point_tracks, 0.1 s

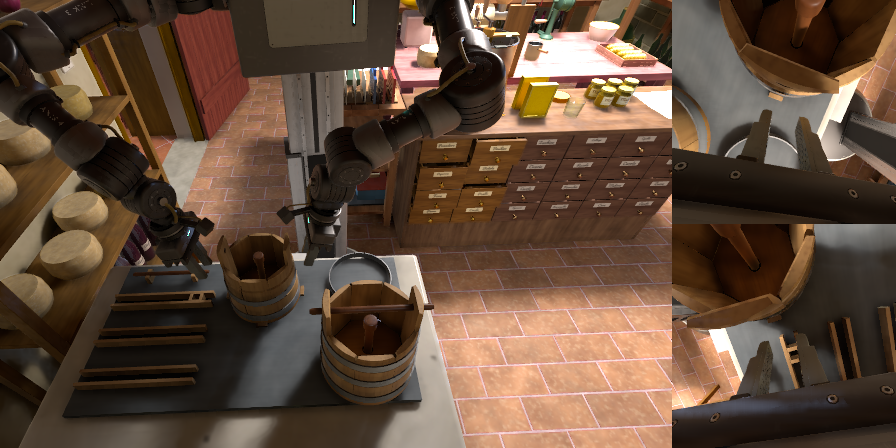R -294 96 805, 24 70 68, -3 70 -71, 28. L -65 71 840, -28 72 63, -18 -69 70, 28. Base. Camera 774, -1 -71 -70
0: (173.3, 229.3, 0.724)
1: (205.5, 258.1, 0.822)
2: (199.2, 275.1, 0.788)
10: (320.4, 215.8, 0.763)
11: (305.8, 246.1, 0.857)
12: (308.5, 261.7, 0.823)
base: (0.000, 0.000, 0.000)

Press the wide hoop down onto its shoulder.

0: (182.1, 229.3, 0.743)
1: (214.7, 256.7, 0.841)
2: (210.0, 273.2, 0.806)
10: (313.6, 222.8, 0.756)
11: (301.0, 251.5, 0.852)
12: (301.1, 267.6, 0.817)
